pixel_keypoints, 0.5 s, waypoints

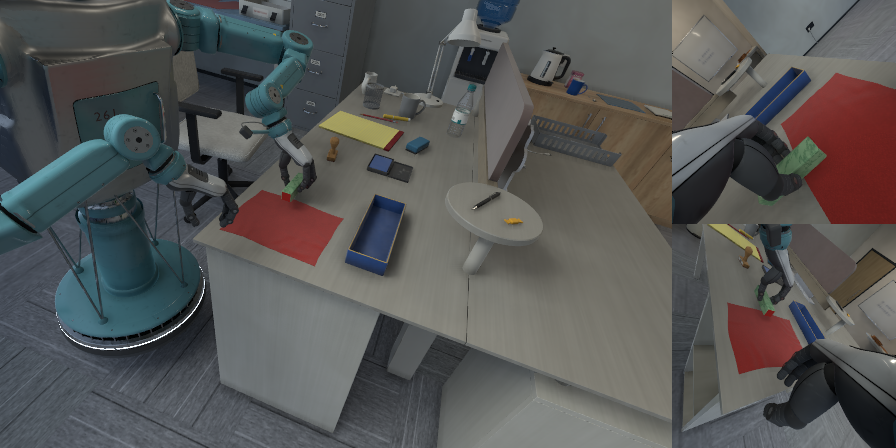R -266 -9 720, -16 77 62, 93 -10 35, 38, tips 15 20 124, 21 73 125, 4 73 125. L -110 -105 917, -16 76 63, -93 -33 17, 22, tips 15 -27 124, 21 -64 125, 4 -64 125. Base. Camera 561, 16 -77 -62

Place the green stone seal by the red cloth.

R369418500361494502386490498t500500500i500501500m500500500 L453414411444474418454480420t502475492i499517494m501510496 B500500500
